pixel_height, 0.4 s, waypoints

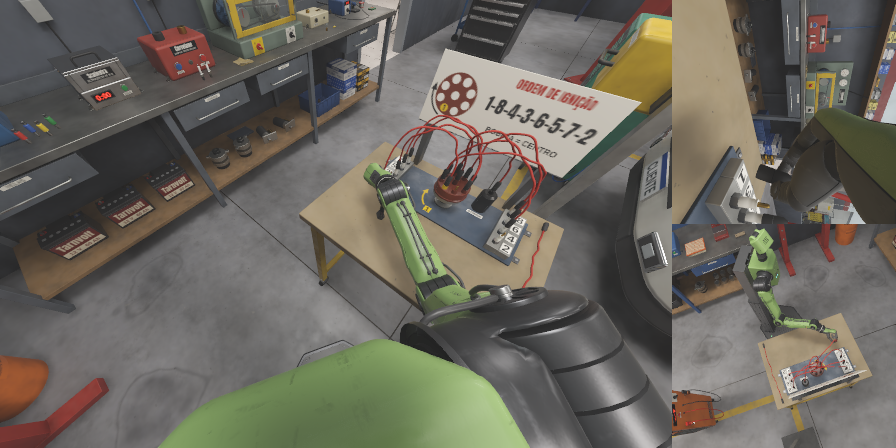R 166 583 599, 49 59 64, -75 -9 66, 2, tips 15 36 124, 16 60 125, 7 45 63, -10 44 55. Base. Head -18 56. Camera 700, 0 83 56, 100 0 0

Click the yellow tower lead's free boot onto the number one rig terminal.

R392162143523488473498t502521492i504478491r500500500 B500500500
